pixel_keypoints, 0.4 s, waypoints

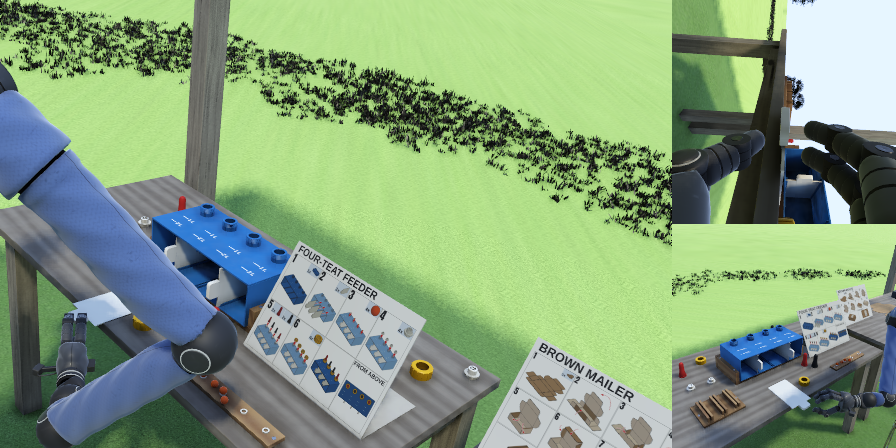R -646 268 1782, -25 -45 86, 14 -89 -43, 40, tips 0 -32 176, 15 30 178, -15 30 178. Base. Camera 1093, 14 -89 -43

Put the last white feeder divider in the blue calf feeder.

R239681528242651525242626527t500500500i500500500m500500500 B500500500
